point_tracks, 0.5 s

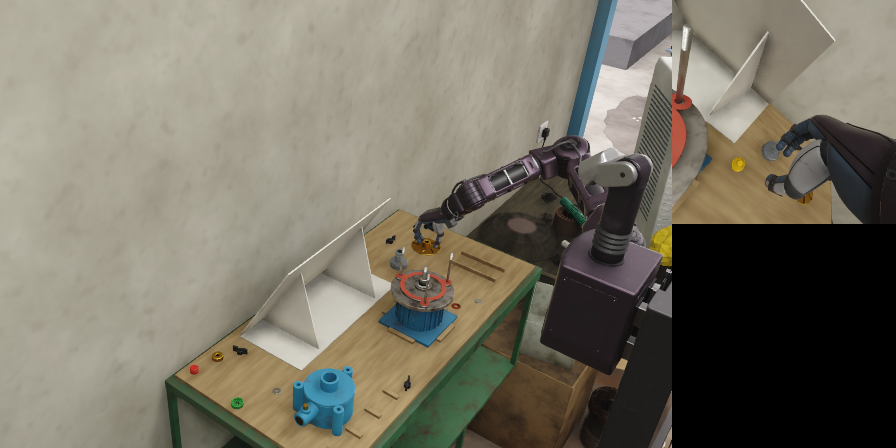R 244 46 1942, -3 83 56, -80 -36 48, 32, tips 13 17 104, 20 61 105, 6 62 105, -8 34 56, -18 32 50. Base. Camera 1238, 5 -84 -54
0: (431.7, 202.4, 1.875)
1: (435.3, 244.1, 1.930)
2: (418.5, 236.9, 1.955)
3: (0.013, 0.017, 0.104)
4: (0.020, 0.061, 0.105)
5: (0.006, 0.062, 0.105)
6: (-0.008, 0.034, 0.056)
7: (-0.018, 0.032, 0.050)
base: (0.000, 0.000, 0.000)

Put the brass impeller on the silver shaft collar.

0: (432.1, 196.3, 1.997)
1: (435.2, 236.1, 2.049)
2: (419.4, 229.5, 2.074)
4: (0.020, 0.062, 0.105)
6: (-0.008, 0.034, 0.055)
7: (-0.017, 0.032, 0.049)
